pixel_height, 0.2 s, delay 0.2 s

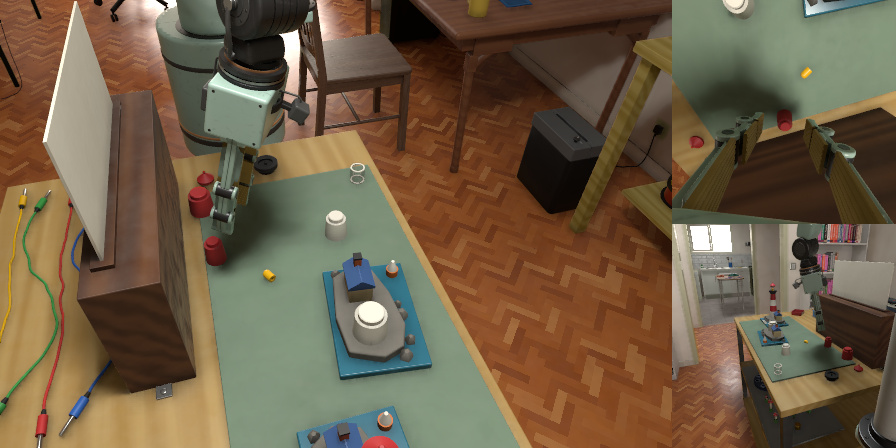R -174 561 627, -25 97 -2, -17 -7 -98, 66. Camera 696, 0 69 72, 100 0 0

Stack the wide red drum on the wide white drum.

R214172131508483513500
